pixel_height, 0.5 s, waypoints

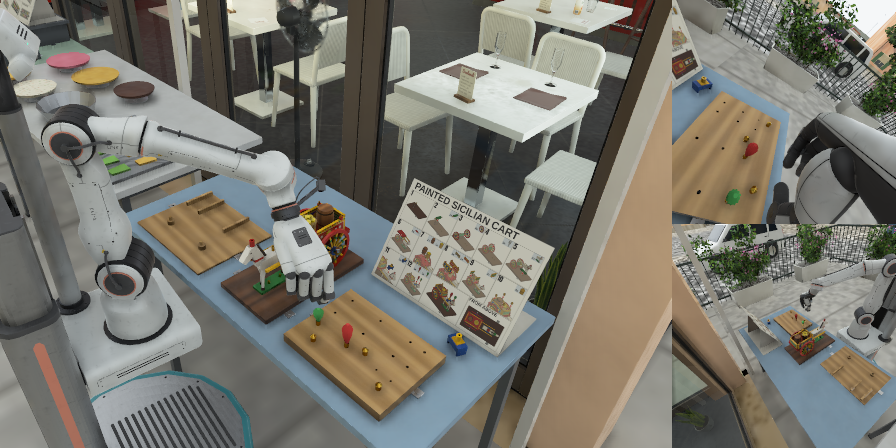R -28 895 958, -1 100 1, 54 2 -84, 12, tips 24 42 154, 25 91 157, 9 61 105, -14 57 94, -30 56 84. Base. Camera 1048, 2 59 81, 100 -3 0

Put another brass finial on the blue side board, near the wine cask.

R311330044499492498501t500500500i500499500m500500500r500500500l500500500 B500500500
